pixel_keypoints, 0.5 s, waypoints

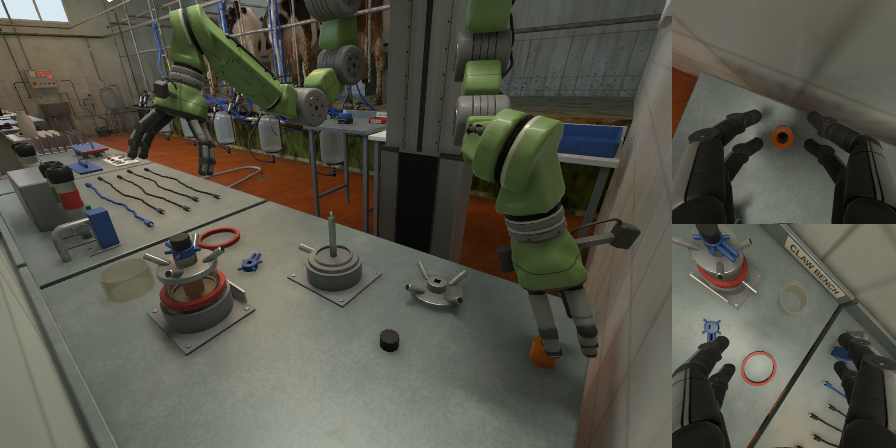R -334 -129 641, -24 96 14, -97 -24 -6, 122, tips 18 -69 147, 18 69 147, -18 69 147, -18 -69 147. L 302 139 416, 41 87 27, -35 42 -83, 50, tips 19 33 147, 18 -33 147, -18 -33 147, -18 33 147. Base. Camera 383, -4 -90 -44

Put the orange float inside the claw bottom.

R347316500369417500303393500t500500500i500500500m500500500r500500500 L700572535725708540714655526t500500501i500500500m500500500r500500500 B501500500
